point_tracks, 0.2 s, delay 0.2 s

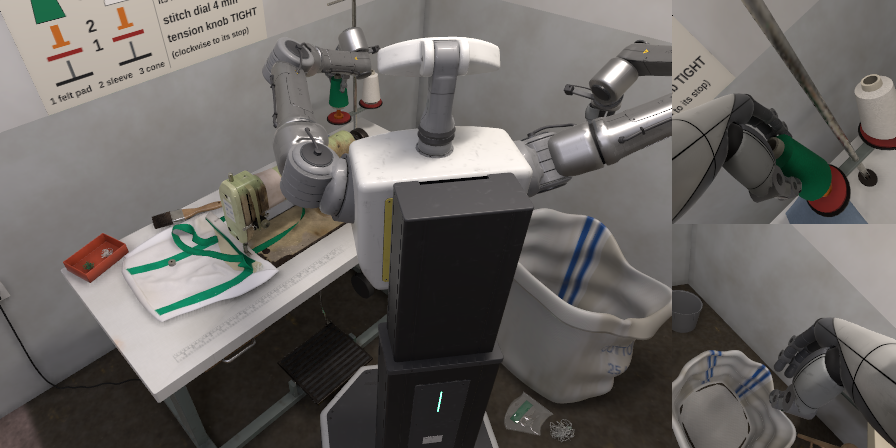R 687 -242 1366, 3 75 66, 54 -57 62, 25, tips 15 30 134, 26 71 135, 7 72 135, -11 43 71. L 8 -479 1711, -3 66 75, 46 67 -57, 49, tips 13 -16 134, 27 -81 135, 7 -82 135, -11 -46 60. Base. Camera 1776, -4 -75 -66
0: (601.9, 93.2, 1.287)
1: (585.9, 137.7, 1.352)
2: (589.8, 130.1, 1.380)
3: (0.015, 0.030, 0.134)
4: (0.026, 0.071, 0.135)
5: (0.007, 0.072, 0.135)
6: (-0.011, 0.043, 0.071)
10: (338.8, 49.6, 1.621)
11: (342.2, 87.3, 1.691)
12: (332.7, 76.8, 1.731)
13: (0.013, -0.016, 0.134)
14: (0.027, -0.081, 0.135)
15: (0.007, -0.082, 0.135)
16: (-0.011, -0.046, 0.060)
base: (0.000, 0.000, 0.000)

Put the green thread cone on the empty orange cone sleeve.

0: (601.9, 93.2, 1.287)
1: (585.9, 137.7, 1.352)
2: (589.7, 130.1, 1.380)
3: (0.015, 0.029, 0.134)
10: (338.8, 51.8, 1.625)
11: (341.2, 88.2, 1.700)
12: (333.7, 79.9, 1.731)
13: (0.012, -0.032, 0.131)
14: (0.025, -0.074, 0.134)
15: (0.007, -0.075, 0.133)
